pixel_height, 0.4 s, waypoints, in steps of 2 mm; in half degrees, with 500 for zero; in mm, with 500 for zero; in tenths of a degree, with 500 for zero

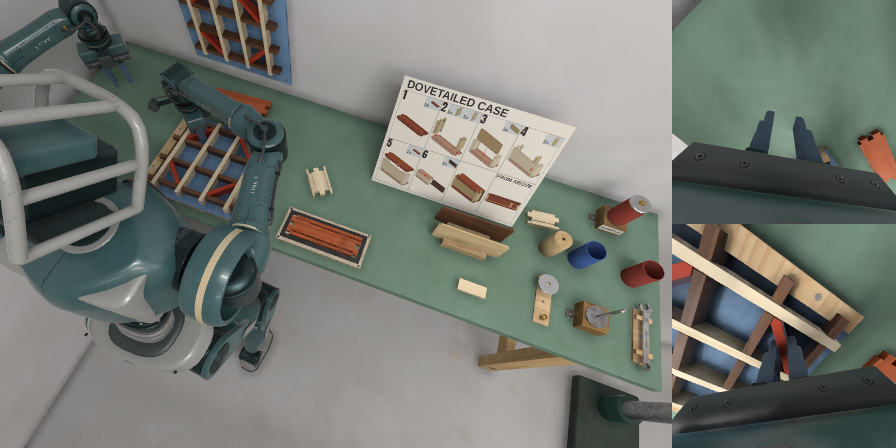R -349 873 675, -1 100 -1, -42 0 91, 11. L -572 799 801, 1 100 0, 91 0 42, 28. Base. Camera 1783, 5 91 41, 100 -6 0

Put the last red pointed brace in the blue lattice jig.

R201134454500501500489 L121079492500500501500 B500499500
